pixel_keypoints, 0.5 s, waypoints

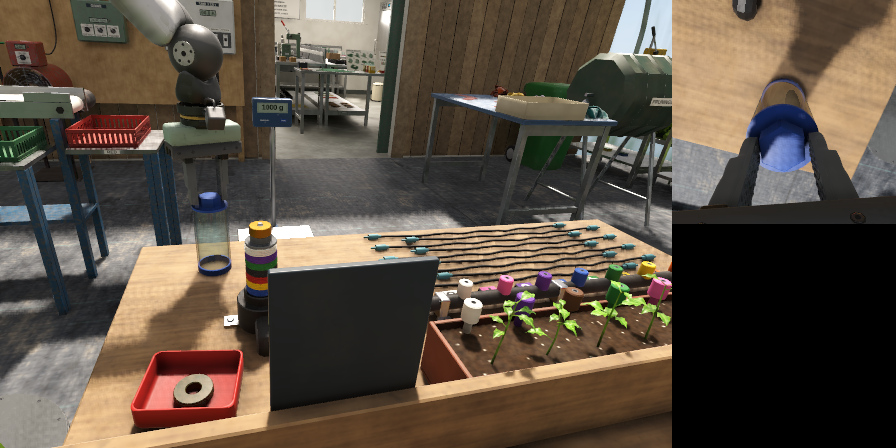R -220 -51 674, -6 91 42, -81 20 -55, 38. Camera 397, 6 -90 -42

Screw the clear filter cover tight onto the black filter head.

R366331486378438473366441501
